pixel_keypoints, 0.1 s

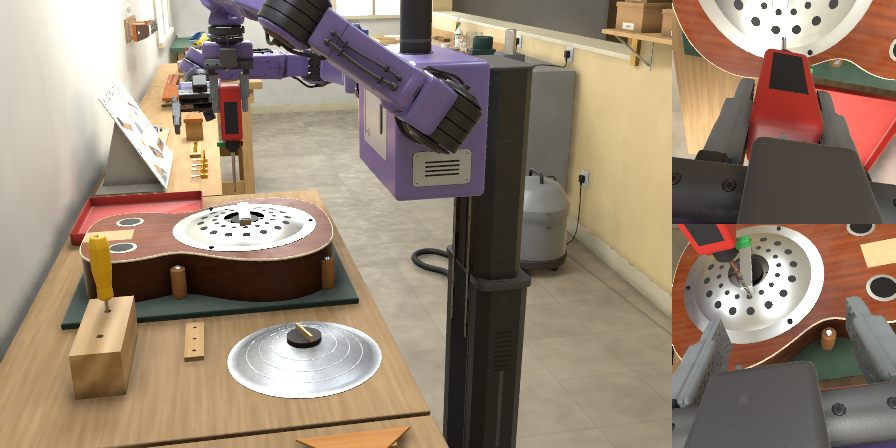R -288 -213 1568, 15 75 -65, -99 7 -15, 94. L -209 -235 1443, 0 95 33, -99 6 -16, 46. Base. Camera 552, -2 -95 -32

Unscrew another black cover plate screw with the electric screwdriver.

R364299500393349500340353500 L424229482412325483441323482 B500500500
